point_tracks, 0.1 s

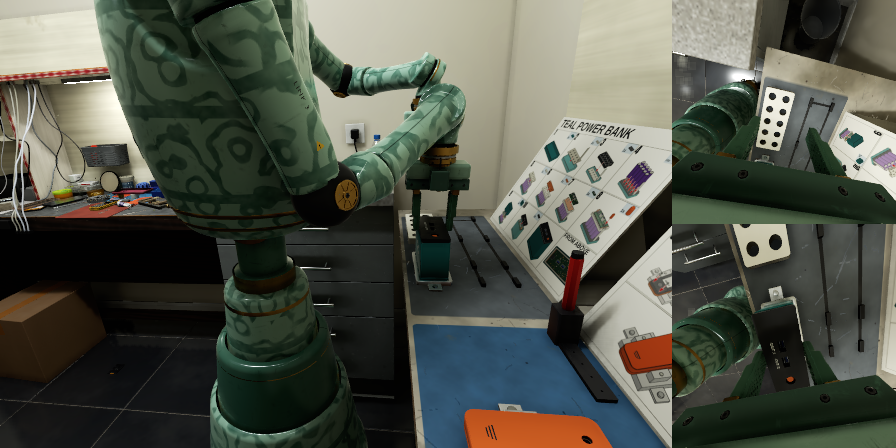R 189 -1 688, 2 94 35, 99 3 -13, 51. L 236 -173 928, 6 94 33, 99 -1 -15, 64. Base. Camera 338, -6 -94 -33
0: (436.5, 161.1, 0.646)
1: (412.9, 221.8, 0.693)
2: (450.4, 222.8, 0.684)
10: (425.6, 109.9, 0.889)
11: (440.8, 156.9, 0.922)
12: (408.2, 158.2, 0.934)
base: (0.000, 0.000, 0.000)

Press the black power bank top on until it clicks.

0: (434.1, 161.6, 0.650)
1: (414.9, 222.7, 0.695)
2: (447.5, 222.8, 0.686)
10: (425.6, 109.8, 0.888)
11: (440.9, 156.9, 0.922)
12: (408.2, 158.1, 0.934)
